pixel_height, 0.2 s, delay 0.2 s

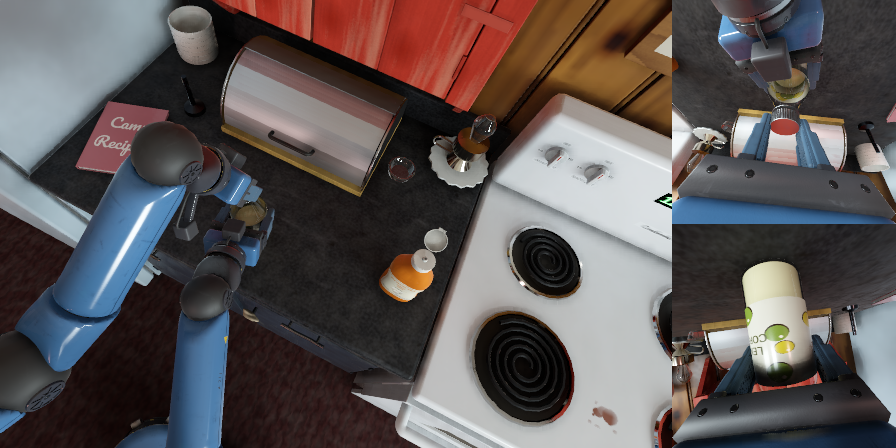R -108 658 320, 16 42 89, -98 0 18, 73. L -107 553 318, 22 91 36, -85 0 53, 36. Camera 756, 10 90 41, 99 -10 0

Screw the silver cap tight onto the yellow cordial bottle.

R249211097500500501491 L244187203500579500464
